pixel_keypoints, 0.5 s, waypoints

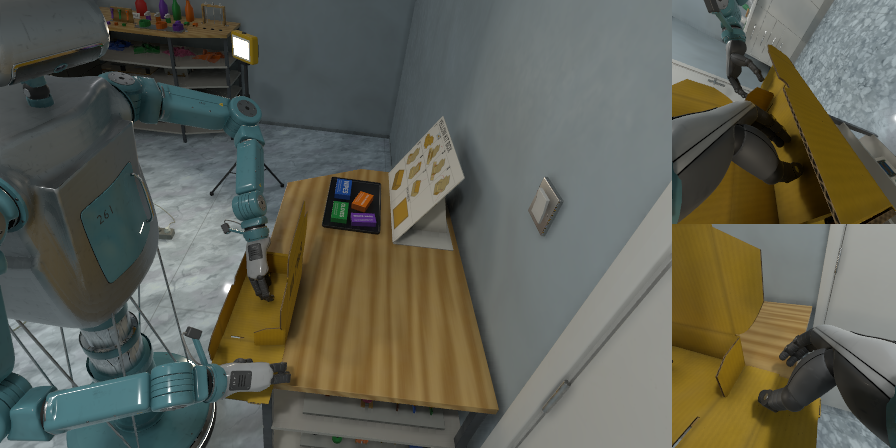R -152 303 856, 8 20 98, 99 7 -9, 56, tips 21 12 124, 21 83 125, 4 84 125. L -178 169 1052, 23 76 61, -8 -61 79, 36, tips 15 -21 124, 20 -70 125, 4 -73 126. Base. Camera 818, 9 -78 -62

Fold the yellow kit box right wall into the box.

R380710491375716479412727482t495498500i500500500m500500500 L416552511432586514431612509t501499500i504493501m500500500 B500500500
